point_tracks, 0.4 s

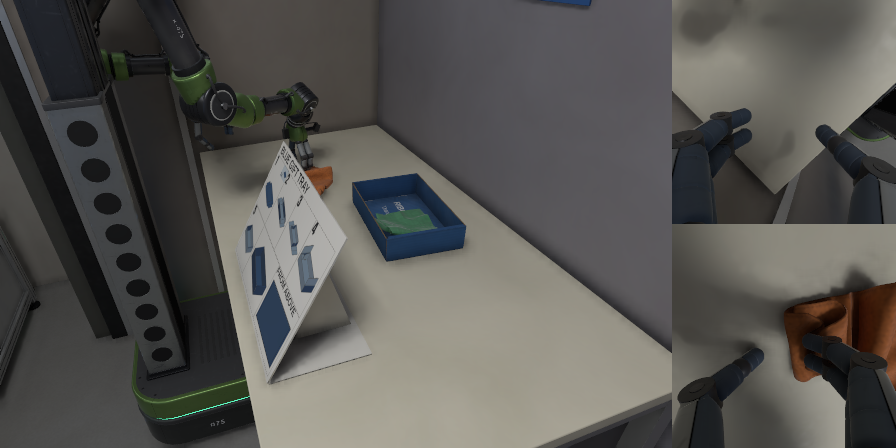R -116 -193 1449, 10 89 44, 55 31 -77, 40, tips 0 -30 145, 12 27 147, -12 28 146. L -384 -283 1440, 38 69 61, -57 69 -43, 66, tips 0 42 146, 12 -41 146, -12 -41 147. Base. Camera 625, -4 -85 -53
0: (294.8, 129.1, 1.396)
1: (295.6, 162.9, 1.472)
2: (304.5, 166.7, 1.426)
3: (0.000, -0.030, 0.145)
4: (0.012, 0.027, 0.147)
5: (-0.012, 0.028, 0.146)
10: (197.6, 105.9, 1.366)
11: (209.3, 145.2, 1.421)
12: (227.3, 129.3, 1.458)
13: (0.000, 0.042, 0.146)
14: (0.012, -0.041, 0.146)
15: (-0.012, -0.041, 0.147)
base: (0.000, 0.000, 0.000)

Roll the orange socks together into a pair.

0: (292.9, 126.5, 1.401)
1: (296.5, 162.4, 1.464)
2: (305.1, 163.5, 1.414)
4: (0.012, 0.028, 0.147)
5: (-0.012, 0.028, 0.147)
10: (197.6, 105.9, 1.366)
11: (209.2, 145.2, 1.421)
12: (227.4, 129.2, 1.459)
15: (-0.012, -0.041, 0.146)
